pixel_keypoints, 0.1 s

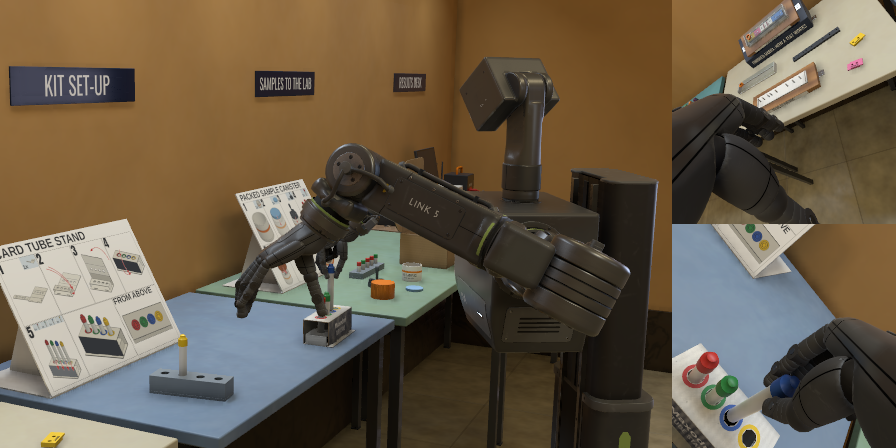R -11 113 2121, -6 99 14, -99 -7 11, 6, tips 12 29 105, 21 47 106, 5 47 105, -8 36 47, -18 35 43. L -68 109 1192, -1 99 16, 100 2 -5, 81, tips 12 10 103, 18 -89 104, 3 -90 105, -10 -90 102, -24 -88 86. Base. Camera 605, 2 -99 -16

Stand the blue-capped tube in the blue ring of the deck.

R497499501499576501490575500t503517494i496487495m500495498r500499500l500500500 L446486500t500500500i500501501m500500500r500501500l500500500
